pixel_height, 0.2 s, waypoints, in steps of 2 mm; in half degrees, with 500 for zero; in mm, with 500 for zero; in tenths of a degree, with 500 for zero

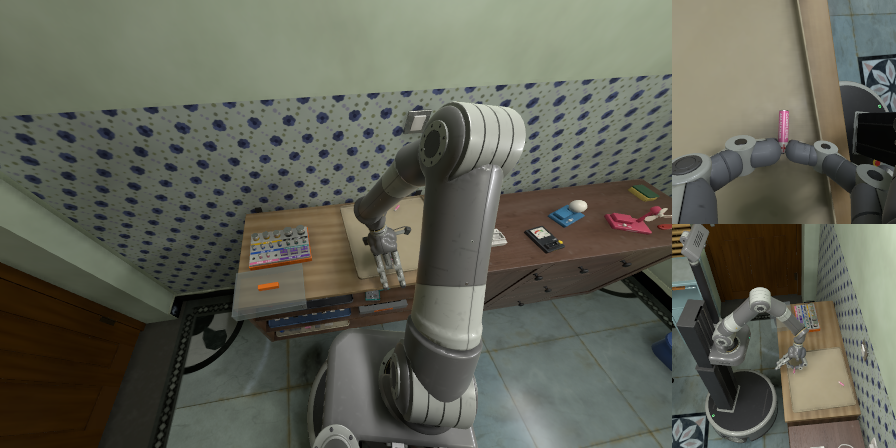R 209 766 436, 37 92 -12, -3 -12 -99, 3, tips 0 -15 158, 30 114 166, 0 11 160, -30 112 167. Base. Camera 1652, 0 78 63, 100 0 0

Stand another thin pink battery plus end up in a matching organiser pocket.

R384258446500482505497t500502499i500500500m500498499r500505496 B500500500
